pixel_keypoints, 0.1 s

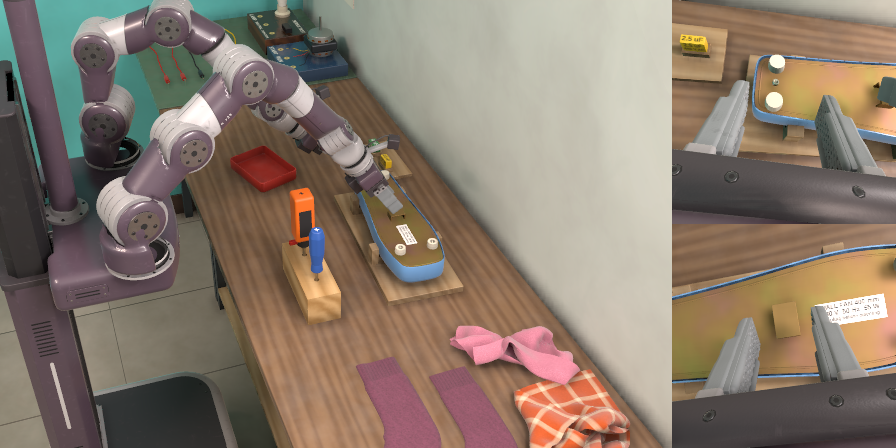R 119 -54 1870, 55 57 62, 28 57 -77, 46. L 24 -167 1954, 77 39 51, 23 58 -79, 58. Base. Camera 1206, 1 -80 -60

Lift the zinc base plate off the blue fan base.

R524412500 L484346514528393513520368513 B500500500
